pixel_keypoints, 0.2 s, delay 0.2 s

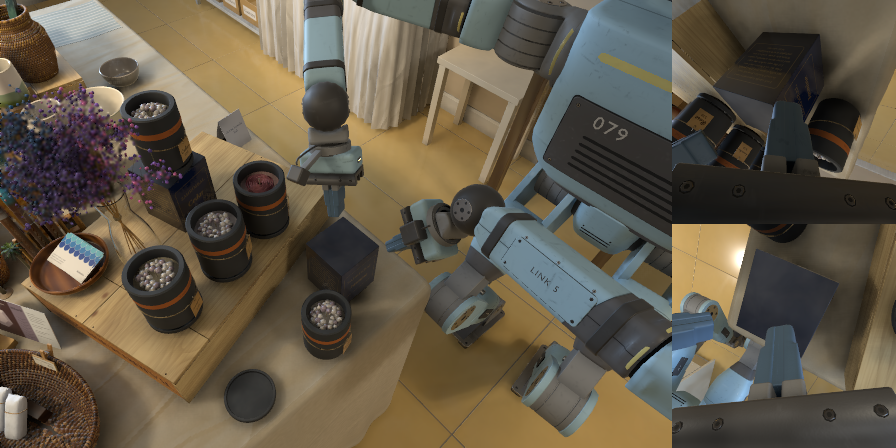R 0 -30 764, 9 90 44, -95 -6 32, 0. L 110 37 769, -56 33 76, 24 94 -23, 0. Camera 1515, 2 -63 -78

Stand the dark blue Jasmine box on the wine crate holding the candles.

R477408454500495485489498480 L607456554557521511554507521
